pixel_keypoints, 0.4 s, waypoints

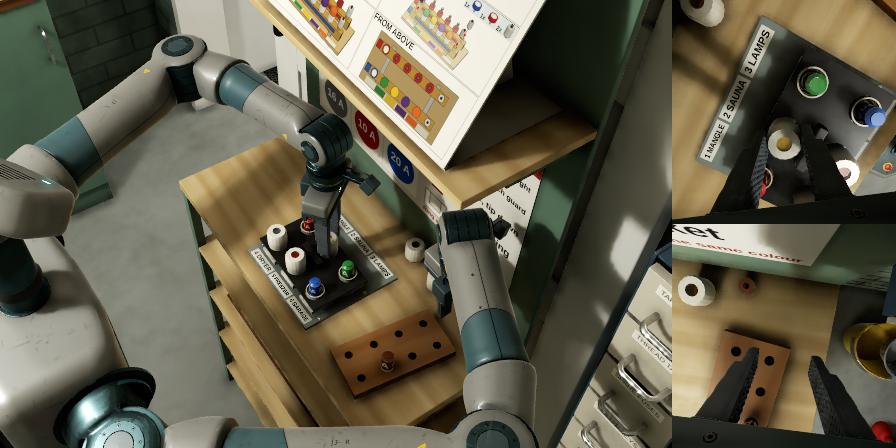R 205 170 1302, 8 60 80, 55 64 -54, 56. L -14 29 1449, 1 64 77, -35 72 -60, 37. Base. Camera 1202, -1 -64 -77

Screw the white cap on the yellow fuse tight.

R622591500605624500633672500 L490457499484542495499499503 B500500500
